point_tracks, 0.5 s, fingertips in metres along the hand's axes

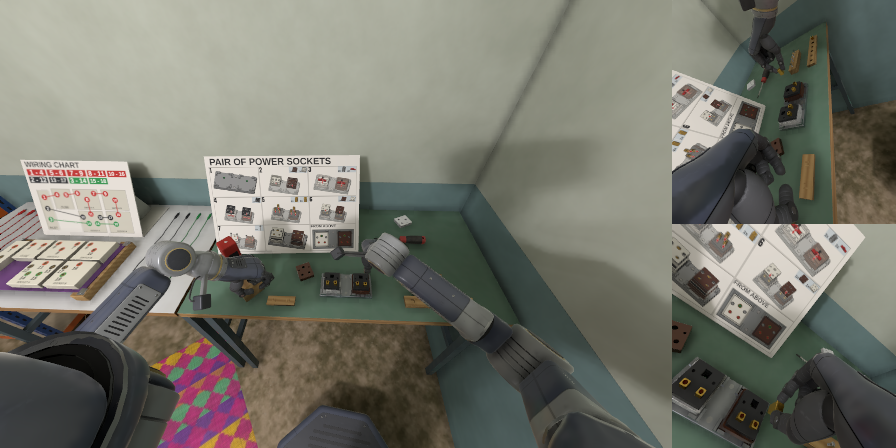R 93 131 679, 0 72 70, 5 -69 72, 1, tips 15 35 125, 16 60 125, 6 43 71, -10 41 62, -21 40 56. L -217 182 615, 0 71 70, -86 35 -36, 4, tips 17 -33 107, 18 -61 108, 6 -43 74, -10 -40 66, -21 -39 60. Base. Camera 693, 0 -71 -70
0: (370.1, 239.8, 0.596)
1: (365.8, 269.1, 0.672)
2: (365.5, 263.3, 0.687)
3 thumb: (0.015, 0.035, 0.125)
4 index: (0.016, 0.060, 0.125)
5 middle: (0.006, 0.043, 0.071)
6 ring: (-0.010, 0.041, 0.062)
7 little: (-0.021, 0.040, 0.056)
10: (243.6, 263.9, 0.530)
11: (251.7, 291.4, 0.610)
12: (260.3, 287.4, 0.619)
13 thumb: (0.017, -0.033, 0.107)
14 index: (0.018, -0.061, 0.108)
15 middle: (0.006, -0.043, 0.074)
16 ring: (-0.010, -0.040, 0.066)
17 little: (-0.021, -0.039, 0.060)
base: (0.000, 0.000, 0.000)

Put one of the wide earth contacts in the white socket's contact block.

0: (333.7, 240.2, 0.623)
1: (333.4, 268.0, 0.699)
2: (333.7, 262.8, 0.714)
3 thumb: (0.015, 0.038, 0.124)
4 index: (0.016, 0.057, 0.125)
5 middle: (0.006, 0.044, 0.071)
7 little: (-0.021, 0.040, 0.057)
10: (243.5, 263.9, 0.530)
11: (251.6, 291.5, 0.610)
12: (260.3, 287.4, 0.619)
15 middle: (0.006, -0.044, 0.074)
17 little: (-0.021, -0.039, 0.059)
